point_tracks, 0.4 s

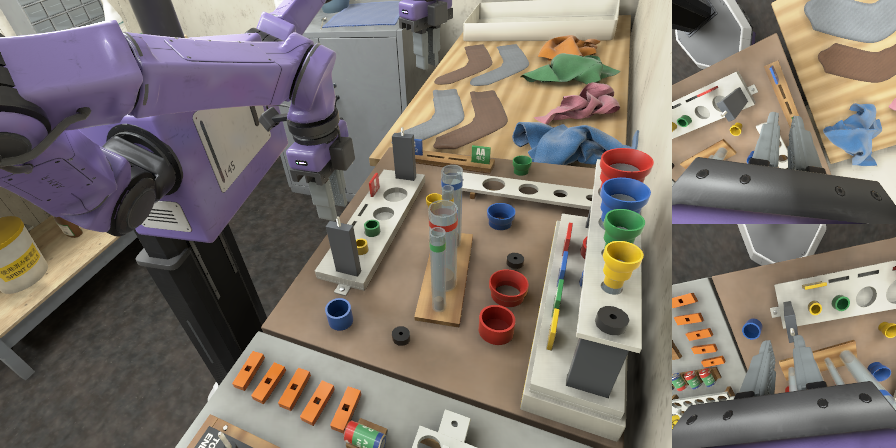R -6 -30 678, 17 76 63, 44 -63 64, 25. L 189 -340 915, 16 76 63, 86 -42 29, 16. Base. Camera 583, -16 -76 -63
0: (315.8, 135.0, 0.603)
1: (324.5, 212.8, 0.664)
2: (337.5, 195.0, 0.693)
10: (424.3, -3.3, 0.839)
11: (433.0, 56.6, 0.920)
12: (419.3, 62.1, 0.910)
base: (0.000, 0.000, 0.000)

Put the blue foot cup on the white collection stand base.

0: (310.1, 187.5, 0.574)
1: (313.3, 272.3, 0.624)
2: (338.0, 235.7, 0.676)
10: (424.4, -3.4, 0.839)
11: (433.1, 56.6, 0.919)
12: (419.4, 62.1, 0.909)
